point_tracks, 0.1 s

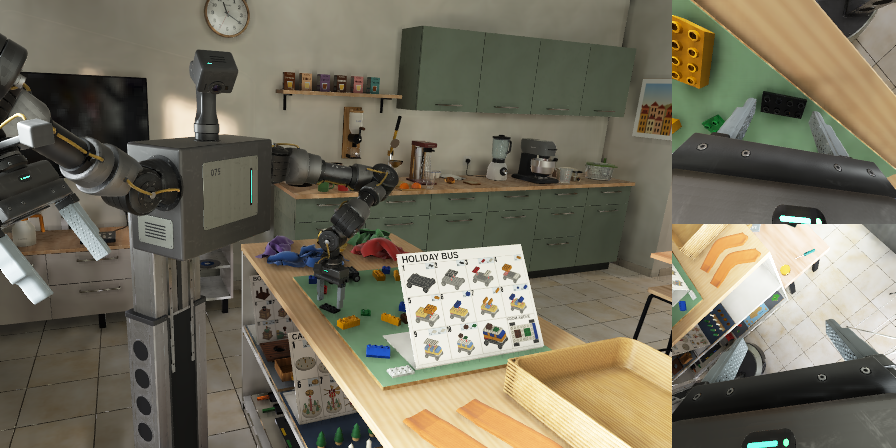R -303 49 580, 52 83 22, -8 31 -95, 110. L -19 246 1634, -5 96 26, -73 -21 65, 75. Base. Camera 702, 5 -97 -26
0: (0.1, 177.2, 0.553)
1: (99.5, 246.3, 0.642)
2: (33.0, 291.1, 0.518)
10: (330.7, 264.2, 1.603)
11: (318.6, 294.9, 1.665)
12: (340.0, 304.0, 1.603)
base: (0.000, 0.000, 0.000)

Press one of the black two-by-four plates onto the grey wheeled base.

0: (-0.1, 177.9, 0.553)
1: (99.5, 246.8, 0.641)
2: (32.9, 292.0, 0.518)
10: (330.9, 264.4, 1.602)
11: (318.7, 295.2, 1.664)
12: (340.1, 304.3, 1.603)
